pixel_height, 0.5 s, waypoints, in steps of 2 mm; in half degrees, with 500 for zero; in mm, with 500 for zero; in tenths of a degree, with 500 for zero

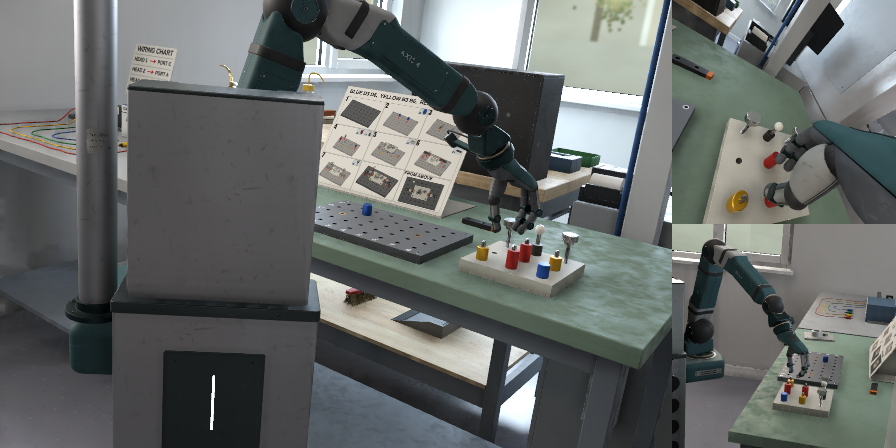R 352 325 1216, 0 100 2, 95 0 30, 29, tips 15 25 125, 21 69 125, 4 69 125. Base. Camera 1272, 2 28 96, 100 -9 0

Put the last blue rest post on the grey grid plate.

R545251460498512500500t500500500i500500500m500500500 B500500500
